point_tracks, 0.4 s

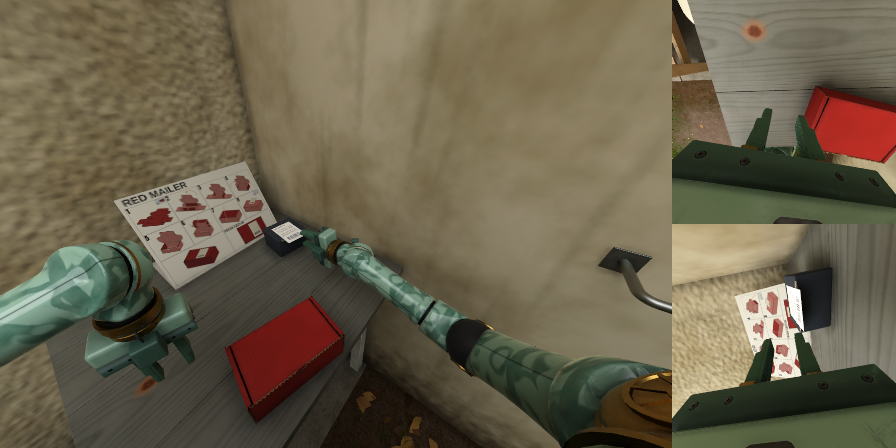R -95 45 712, -73 -24 64, 15 86 49, 30. L -273 234 376, 0 84 55, 78 -34 52, 34. Base. Head -26 34. Camera 556, 0 -83 -56
0: (332.4, 249.1, 0.636)
1: (303.4, 230.6, 0.700)
2: (306.7, 243.7, 0.725)
10: (138.2, 319.4, 0.311)
11: (190.6, 352.0, 0.391)
12: (153.4, 373.4, 0.362)
base: (0.000, 0.000, 0.000)
head: (-0.448, 0.588)

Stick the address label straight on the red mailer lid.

0: (331.0, 256.8, 0.673)
1: (305.6, 235.8, 0.738)
2: (307.5, 248.1, 0.763)
10: (138.0, 319.6, 0.311)
11: (190.6, 352.1, 0.390)
12: (153.5, 373.5, 0.362)
